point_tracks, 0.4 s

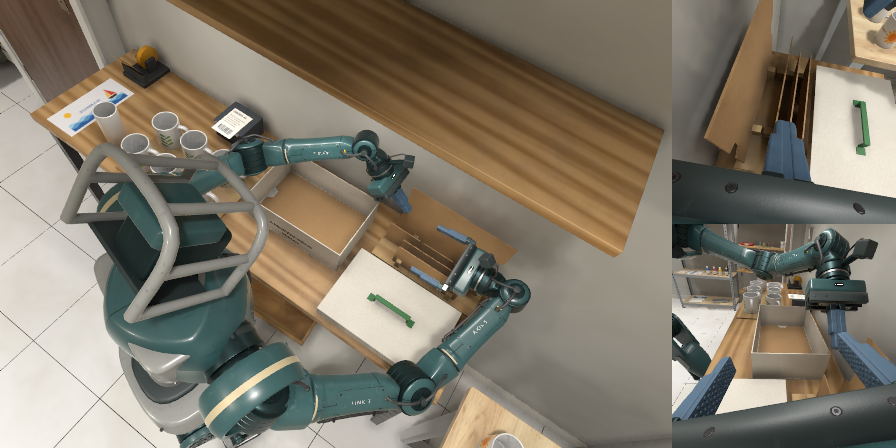R 221 62 1015, -79 -46 41, 56 -80 19, 110. L 187 -44 1140, 54 72 44, -57 70 -43, 0. Base. Camera 1149, 11 -50 -86
0: (474.8, 274.8, 0.965)
1: (413.6, 271.8, 1.002)
2: (442.3, 227.1, 1.027)
10: (382.9, 172.1, 1.088)
11: (403.3, 209.2, 1.136)
12: (407.1, 204.1, 1.144)
base: (0.000, 0.000, 0.000)

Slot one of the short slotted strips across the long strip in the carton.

0: (474.8, 274.8, 0.965)
1: (413.6, 271.8, 1.002)
2: (442.2, 227.1, 1.027)
10: (380.4, 174.2, 1.101)
11: (399.4, 212.6, 1.146)
12: (405.7, 204.0, 1.161)
